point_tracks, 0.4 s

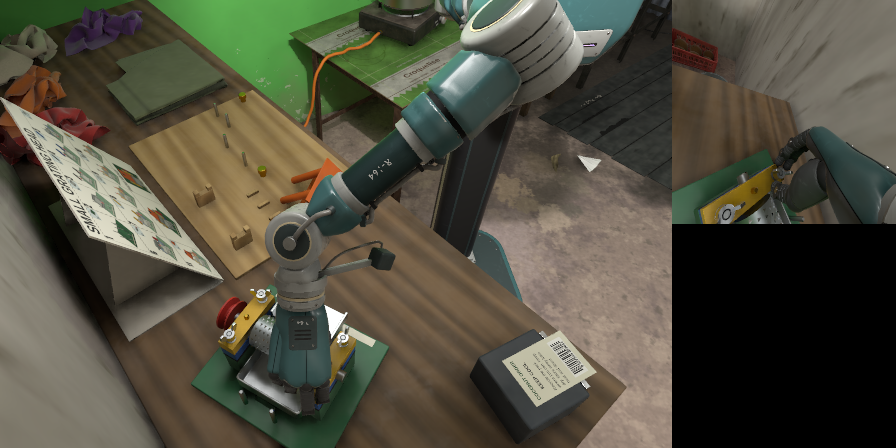R -31 219 647, -4 65 76, 5 76 -65, 20, tips 14 28 124, 23 62 125, 6 64 125, -10 42 57, -22 41 52. Base. Camera 1556, -2 -64 -77
0: (313.0, 341.7, 0.556)
1: (312.3, 367.9, 0.660)
2: (312.9, 396.7, 0.633)
3: (0.014, 0.028, 0.124)
4: (0.023, 0.062, 0.125)
5: (0.006, 0.064, 0.125)
6: (-0.010, 0.042, 0.057)
7: (-0.022, 0.041, 0.052)
base: (0.000, 0.000, 0.000)

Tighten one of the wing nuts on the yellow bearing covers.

0: (313.8, 340.4, 0.553)
1: (312.9, 366.5, 0.657)
2: (313.6, 396.3, 0.630)
3: (0.015, 0.029, 0.124)
4: (0.024, 0.066, 0.125)
5: (0.006, 0.065, 0.125)
6: (-0.010, 0.040, 0.064)
7: (-0.021, 0.039, 0.058)
